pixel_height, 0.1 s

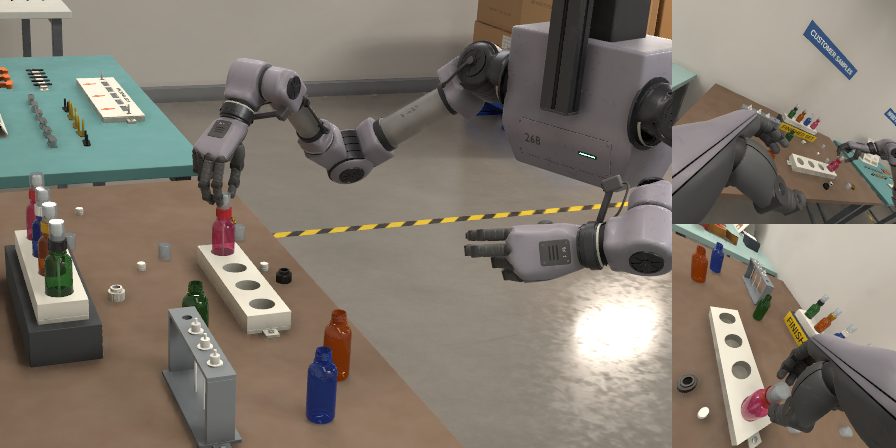R -171 641 1854, 0 100 0, -47 0 -88, 33, tips 15 23 124, 23 71 125, 5 71 125, -11 40 66, -27 37 59. L 258 536 1420, -41 34 85, 90 0 44, 62, tips 15 -9 125, 24 -85 125, 5 -86 125, -11 -40 66, -27 -37 60. Base. Camera 787, 2 35 94, 100 -5 0

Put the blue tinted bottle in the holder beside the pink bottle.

R223185162500500500505t500496500i501504500m500504500r500500500l500500500 L495238251500500500499t500500500i500500500m500500500r500500500l500500500
